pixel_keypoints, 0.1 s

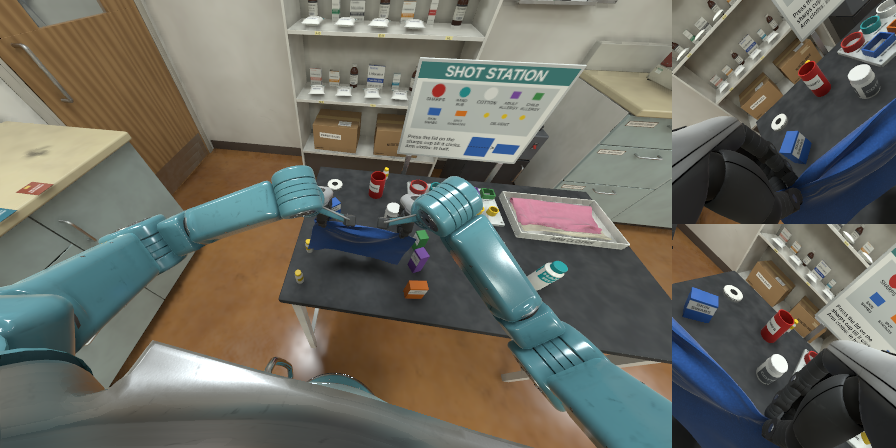R 162 16 546, 0 63 78, 14 -77 62, 0, tips 16 36 124, 21 50 125, 4 46 125. L -31 -4 562, 0 63 78, -14 77 -62, 2, tips 16 -43 122, 21 -58 125, 5 -62 124. Base. Camera 608, 0 -63 -78

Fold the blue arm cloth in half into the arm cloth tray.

R579448481566509484566499484t501509497i500495498m501497499 L485436483486495490488489482t499497499i500504499m500500500 B500500500
